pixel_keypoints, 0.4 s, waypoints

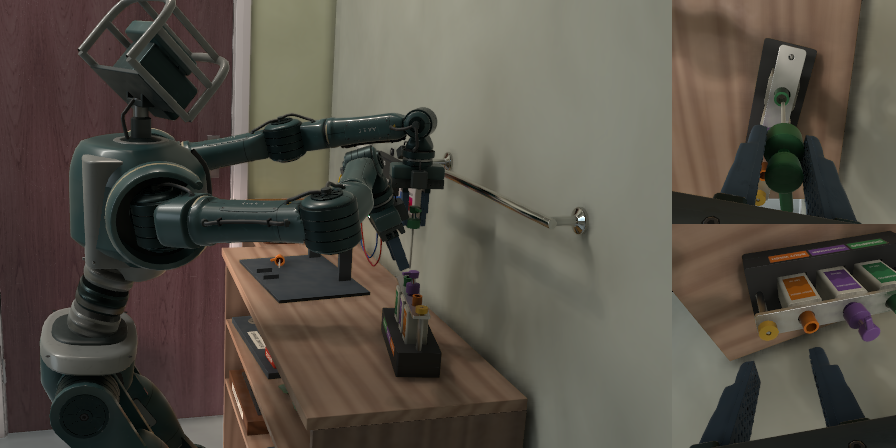R 123 66 1584, 35 84 41, -19 -37 91, 40. L 167 -9 1751, -4 97 25, 100 3 7, 27. Base. Camera 689, 5 -97 -24

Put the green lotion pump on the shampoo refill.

R542471500 L576452508582533508563533508 B500500500
